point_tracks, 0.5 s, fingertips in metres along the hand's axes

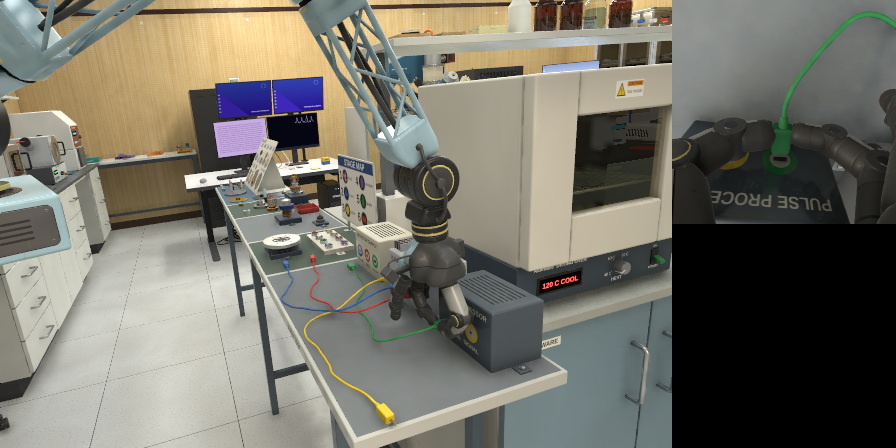R 185 185 812, 15 93 32, -44 -23 87, 12, tips 0 -20 157, 30 96 176, 0 15 160, -30 95 176. Camera 1308, -8 -96 -27
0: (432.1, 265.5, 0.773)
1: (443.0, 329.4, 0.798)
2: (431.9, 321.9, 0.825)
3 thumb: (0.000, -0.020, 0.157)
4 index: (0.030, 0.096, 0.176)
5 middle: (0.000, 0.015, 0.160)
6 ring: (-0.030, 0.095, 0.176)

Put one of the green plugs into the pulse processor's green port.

0: (434.5, 264.9, 0.775)
1: (443.3, 327.3, 0.805)
2: (436.2, 322.5, 0.823)
3 thumb: (0.000, -0.003, 0.147)
4 index: (0.030, 0.095, 0.176)
5 middle: (0.000, -0.012, 0.142)
